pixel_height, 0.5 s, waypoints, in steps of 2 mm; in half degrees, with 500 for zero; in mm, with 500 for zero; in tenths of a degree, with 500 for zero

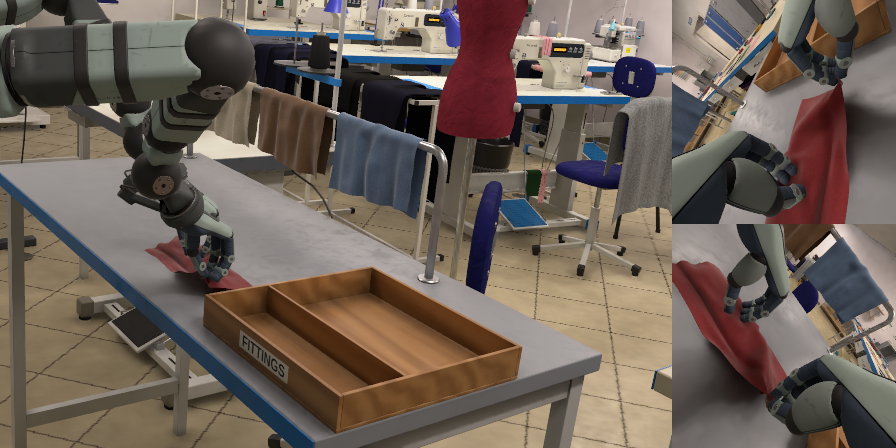R -156 491 1262, 3 100 3, 72 -4 70, 0, tips 13 38 102, 18 47 105, 3 45 104, -11 43 102. L -192 501 1391, -1 100 -1, -100 -1 4, 11, tips 13 -28 105, 18 -51 105, 3 -51 105, -10 -52 102. Base. Camera 1354, 3 30 95, 100 -9 0

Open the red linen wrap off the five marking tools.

R209264437499504501500t501504498i500495498m500500500r500501500 L195249426500500500501t500500500i500500500m500497501r500499500 B500500500
